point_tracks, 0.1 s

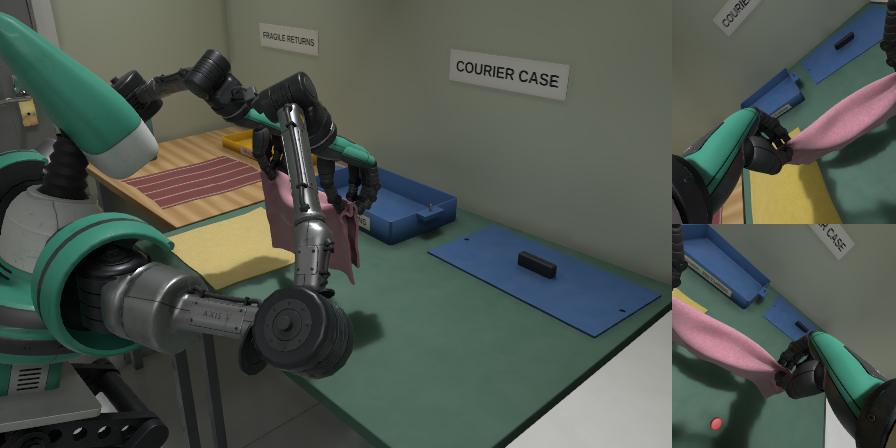R 13 -30 987, 3 91 41, 78 -28 56, 6, tips 16 40 122, 21 61 125, 4 62 125, -12 57 122, -28 59 109. L -114 -93 1130, 3 91 41, -77 29 -57, 4, tips 16 -42 122, 21 -60 125, 4 -60 124, -12 -57 122, -27 -59 109. Base. Camera 601, -2 -91 -42
0: (340.9, 132.5, 0.938)
1: (336.5, 206.7, 0.980)
2: (349.1, 202.4, 0.995)
3: (0.016, 0.040, 0.122)
4: (0.021, 0.061, 0.125)
5: (0.004, 0.062, 0.125)
6: (-0.012, 0.057, 0.122)
7: (-0.028, 0.059, 0.109)
10: (268.1, 108.6, 1.081)
11: (267.8, 174.2, 1.123)
12: (278.4, 171.1, 1.137)
13: (0.016, -0.042, 0.122)
14: (0.021, -0.060, 0.125)
15: (0.004, -0.060, 0.124)
16: (-0.012, -0.057, 0.122)
17: (-0.027, -0.059, 0.109)
base: (0.000, 0.000, 0.000)

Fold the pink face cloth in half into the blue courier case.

0: (342.3, 133.4, 0.936)
1: (339.3, 207.1, 0.980)
2: (348.8, 203.8, 0.991)
3: (0.016, 0.044, 0.121)
4: (0.021, 0.057, 0.124)
5: (0.004, 0.061, 0.125)
10: (269.2, 109.0, 1.078)
11: (269.5, 174.5, 1.122)
12: (278.5, 171.8, 1.134)
13: (0.016, -0.043, 0.122)
14: (0.021, -0.058, 0.124)
